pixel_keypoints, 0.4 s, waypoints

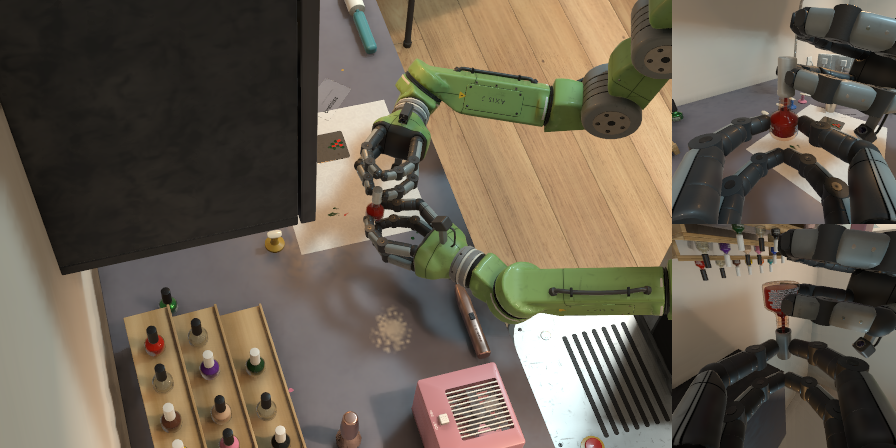R 67 -64 1693, -32 66 -68, 94 29 -16, 7, tips 18 -11 146, 18 12 146, -18 5 145, -18 -5 145. L 69 -5 1749, -79 -42 45, 61 -66 44, 22, tips 18 19 146, 18 -20 146, -18 -5 145, -18 5 145. Camera 2319, 3 -54 -84

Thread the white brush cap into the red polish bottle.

R565366500537435500550440501t500516492i500476489m500479488r500521488 L606543500547486498538502502t500480491i500529486m500526484r500474484
